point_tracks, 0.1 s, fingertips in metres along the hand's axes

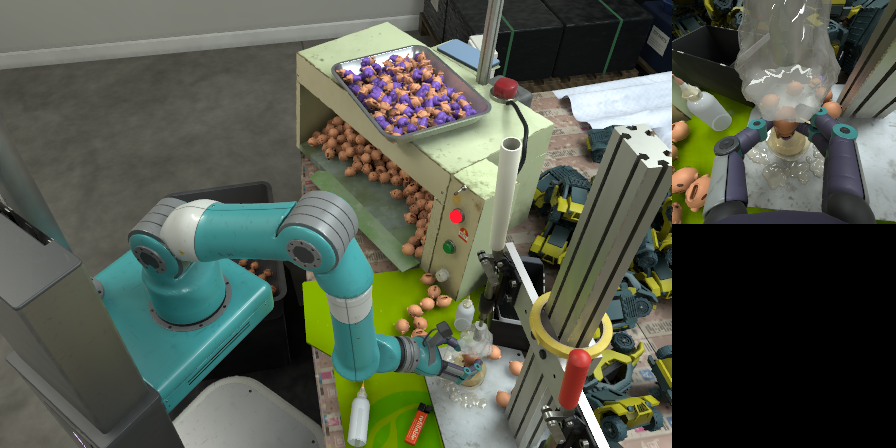R 237 237 1010, 89 13 43, 23 69 -69, 18, tips 0 -15 122, 10 18 123, -10 17 123. Camera 1710, -3 -71 -71
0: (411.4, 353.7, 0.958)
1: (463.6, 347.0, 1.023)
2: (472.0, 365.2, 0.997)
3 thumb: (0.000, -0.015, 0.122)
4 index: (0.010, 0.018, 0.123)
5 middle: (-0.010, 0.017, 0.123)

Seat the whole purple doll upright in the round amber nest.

0: (411.1, 355.8, 0.963)
1: (464.7, 352.4, 1.022)
2: (469.9, 363.7, 1.006)
3 thumb: (0.000, -0.013, 0.122)
4 index: (0.010, 0.016, 0.122)
5 middle: (-0.010, 0.015, 0.122)
